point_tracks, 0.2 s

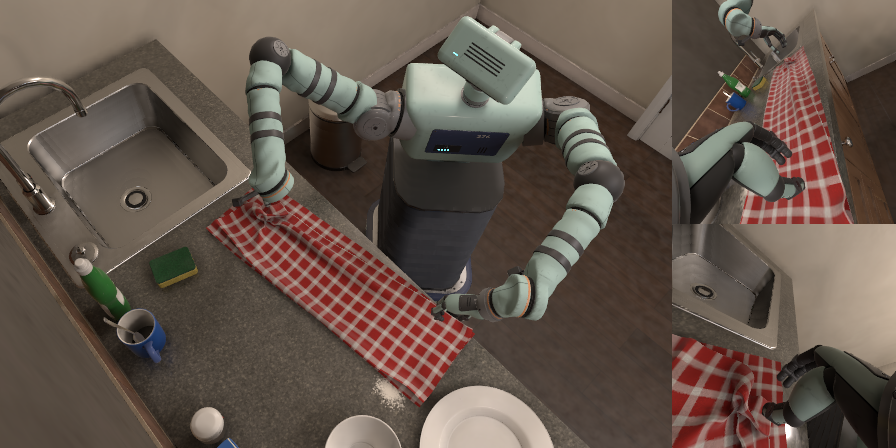R -168 -68 1288, -2 56 83, -23 -81 54, 31, tips 13 17 104, 17 61 105, 3 61 105. L 248 196 1149, -3 51 86, 98 18 -7, 28, tips 13 -19 104, 18 -60 105, 4 -60 105. Camera 1159, 2 -51 -86
0: (259.7, 162.0, 1.188)
1: (266.5, 203.0, 1.274)
2: (263.0, 186.3, 1.302)
3: (0.013, 0.017, 0.104)
4: (0.017, 0.061, 0.105)
5: (0.003, 0.061, 0.105)
10: (464.0, 291.8, 1.046)
11: (462.0, 316.6, 1.148)
12: (439.6, 312.4, 1.151)
13: (0.013, -0.019, 0.104)
14: (0.018, -0.060, 0.105)
15: (0.004, -0.060, 0.105)

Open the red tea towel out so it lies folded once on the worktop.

0: (260.1, 161.6, 1.189)
1: (266.9, 202.7, 1.275)
2: (263.4, 185.9, 1.302)
10: (464.1, 291.9, 1.046)
11: (462.1, 316.7, 1.148)
12: (439.5, 312.4, 1.151)
13: (0.012, -0.019, 0.104)
